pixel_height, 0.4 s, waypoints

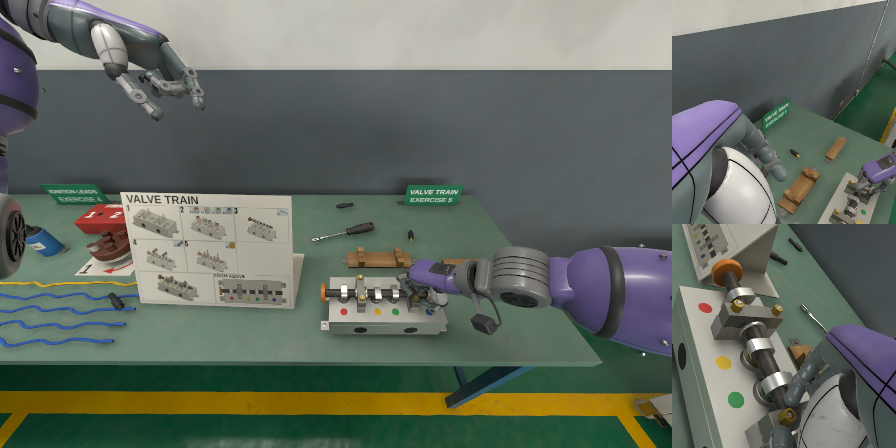R 179 467 260, -2 100 3, -69 -4 73, 10, tips 17 29 107, 17 65 108, 6 43 73, -10 40 65. L -224 88 345, 49 77 -40, -64 0 -77, 25, tips 15 -19 125, 15 -75 125, 6 -43 74, -10 -40 66. Base. Head 0 42. Camera 576, 0 67 74, 100 0 0

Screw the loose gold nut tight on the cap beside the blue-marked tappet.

R414297109500446500501t500500500i500500500m500500501r500500501 L175103488500500500499t500500500i500500500m500500500r500500500 B500500500 E500500
